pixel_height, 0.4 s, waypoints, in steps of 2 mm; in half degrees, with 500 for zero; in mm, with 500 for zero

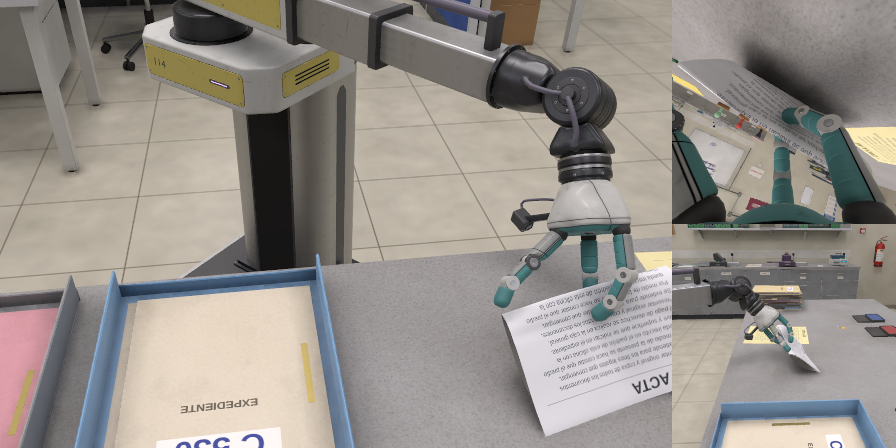R 300 518 541, 4 74 -67, 98 9 15, 69, tips 0 -112 126, 8 1 144, -7 0 143. Camera 1455, 0 59 81, 100 -1 0

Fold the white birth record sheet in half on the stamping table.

R584337446500500500485t500500500i491498496m508499497
